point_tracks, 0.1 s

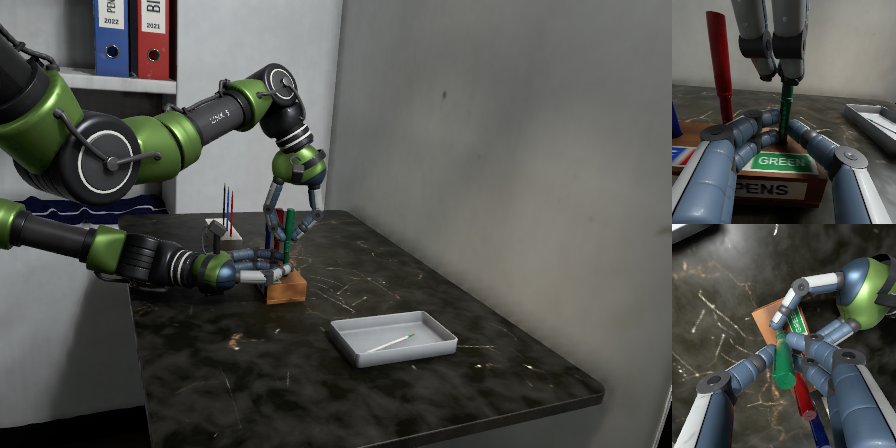R -82 14 928, -19 96 23, -97 -15 -16, 4, tips 0 -12 145, 12 10 147, -12 6 146. L -94 74 937, 91 -3 41, 39 31 -86, 4, tips 0 10 145, 12 -11 146, -12 -11 146. Base. Camera 1161, 9 -95 -29
0: (298.8, 162.4, 0.901)
1: (293.8, 232.0, 0.930)
2: (280.1, 230.0, 0.926)
3: (0.000, -0.012, 0.145)
4: (0.012, 0.010, 0.147)
5: (-0.012, 0.006, 0.146)
10: (211.4, 270.2, 0.889)
11: (283.2, 268.1, 0.927)
12: (278.9, 262.8, 0.948)
13: (0.000, 0.010, 0.145)
14: (0.012, -0.011, 0.146)
15: (-0.012, -0.011, 0.146)
base: (0.000, 0.000, 0.000)

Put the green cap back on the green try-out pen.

0: (298.6, 170.2, 0.905)
1: (292.6, 239.1, 0.934)
2: (281.1, 237.4, 0.931)
3: (0.000, -0.010, 0.144)
4: (0.012, 0.006, 0.146)
10: (211.0, 272.6, 0.891)
11: (282.3, 269.9, 0.931)
12: (278.7, 265.6, 0.948)
13: (0.000, -0.003, 0.139)
14: (0.012, 0.002, 0.140)
15: (-0.012, 0.001, 0.141)
